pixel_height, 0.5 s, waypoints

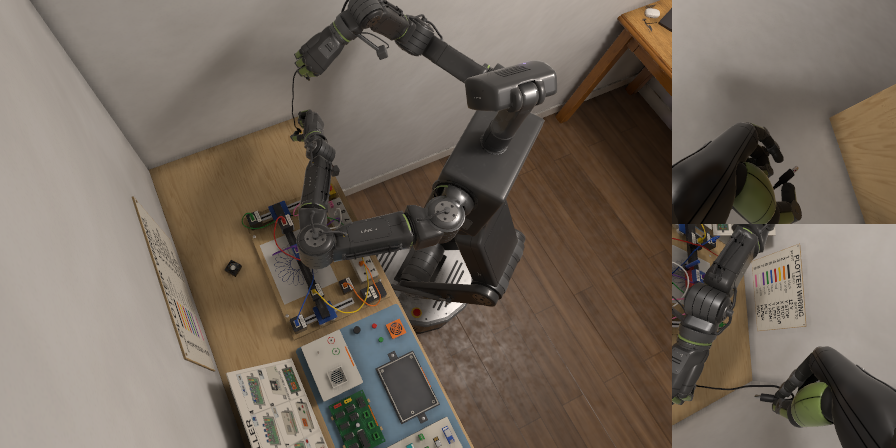R -50 959 822, -51 81 30, -51 0 -86, 0, tips 14 40 125, 16 52 126, 6 44 68, -10 41 61, -22 40 55. L -82 1238 839, -70 58 42, -51 1 -86, 15, tips 17 -25 107, 18 -68 108, 7 -43 71, -10 -41 61, -21 -39 55. Base. Camera 1424, 3 92 38, 100 -3 0

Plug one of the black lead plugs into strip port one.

R304070465501500501500t501507498i501493498m500500500r500500500l500500500 L300126199500500500501t500500500i500499500m500500502r500500504l500500504 B500500500
